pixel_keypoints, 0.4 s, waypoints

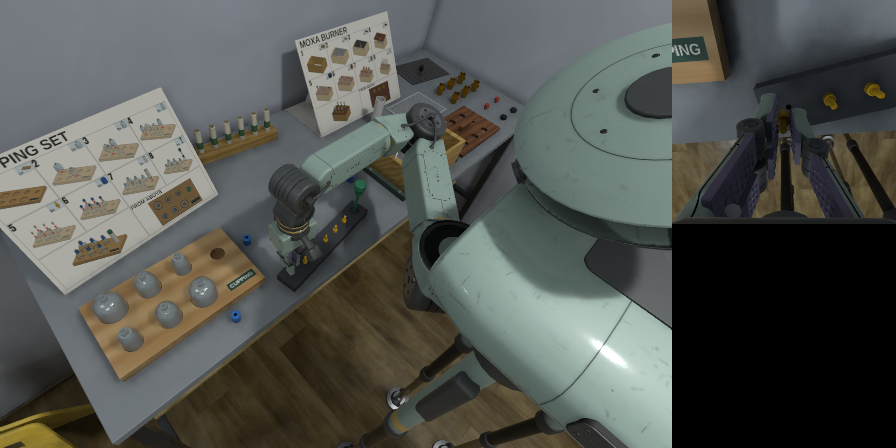R -102 87 830, -12 60 79, 77 -45 46, 10. Base. Camera 1610, 11 -61 -79

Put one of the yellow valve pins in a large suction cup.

R413493436413547445421539442
